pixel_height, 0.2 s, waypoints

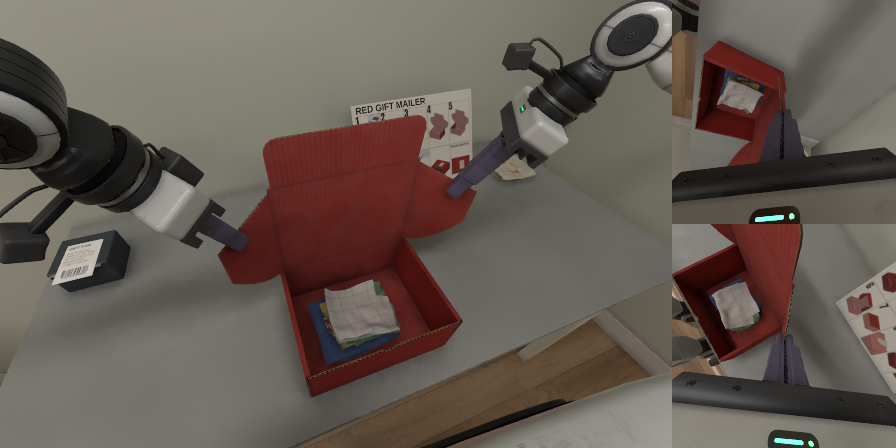R 215 302 383, -40 91 14, 33 0 94, 2. L -147 301 259, 24 90 36, -83 0 56, 2. Base. Head -16 46. Camera 587, 0 72 70, 100 0 0

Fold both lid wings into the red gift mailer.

R454189284500511500498 L240241286499486500498 B500500500
